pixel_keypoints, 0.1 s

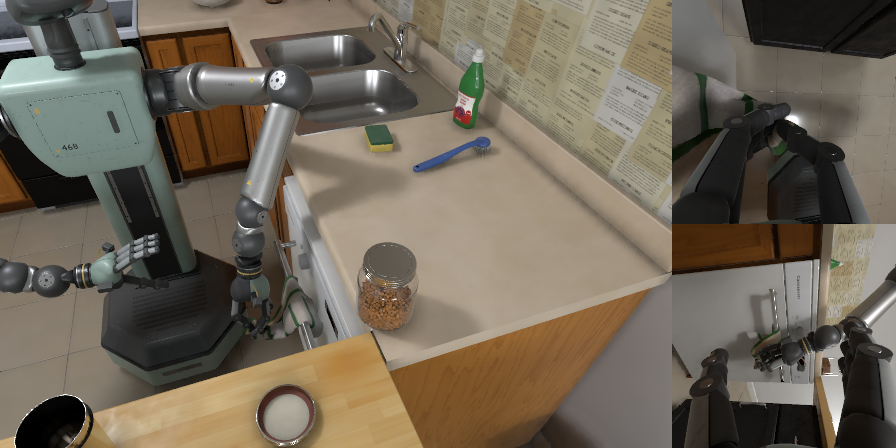R -448 103 1089, 95 -13 30, 10 -75 -65, 126, tips 0 -76 145, 23 74 147, 0 74 147, -23 74 147. L -213 257 1088, -4 93 36, -95 7 -30, 0, tips 0 0 142, 23 -2 146, 0 -16 151, -23 -25 146. Camera 1590, 0 -73 -68

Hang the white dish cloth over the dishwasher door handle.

R270572500t500501500i500500500m500500500r500500500 L415588501400655492431648509t500542502i500468501m500477496r500488500
